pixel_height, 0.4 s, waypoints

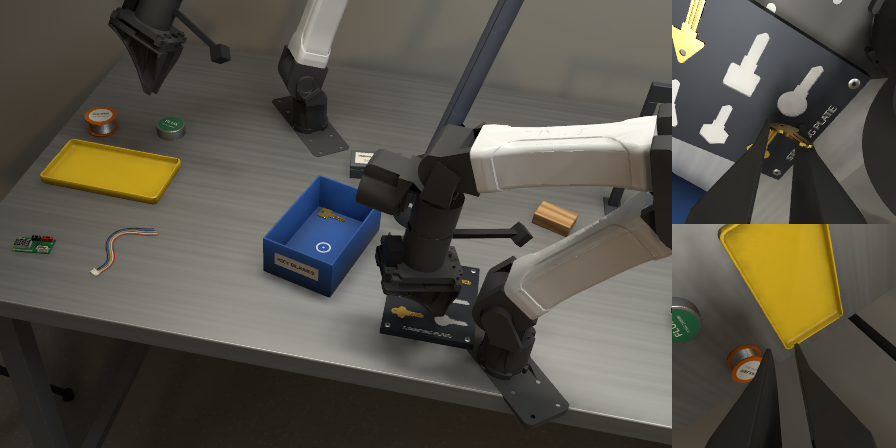R -255 654 1061, -43 88 -21, -35 -37 -86, 16. L 178 755 709, -9 100 2, 13 3 -99, 20. Camera 796, 3 66 75, 100 -5 0

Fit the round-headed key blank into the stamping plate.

R152086142500500500500 L435306034499501497498
